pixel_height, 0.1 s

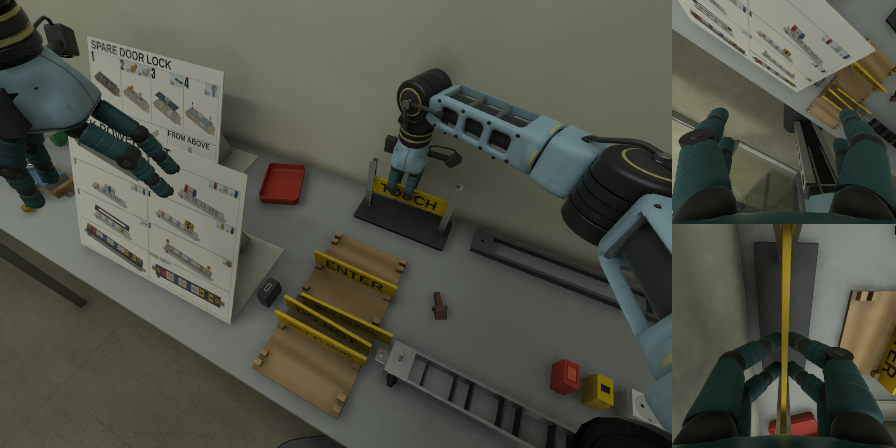R 147 498 482, 1 100 0, -44 0 -90, 0, tips 19 -7 131, 19 9 131, -19 8 131, -19 -8 130. L -256 245 252, 0 100 0, 99 0 12, 112, tips 19 66 131, 19 -66 131, -19 -66 131, -19 66 131. Base. Head -7 52. Camera 598, 0 79 61, 100 0 0

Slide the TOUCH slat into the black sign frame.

R400200063501500500501t500514493i500475486m500477487r500521488 L102179353 B500500500
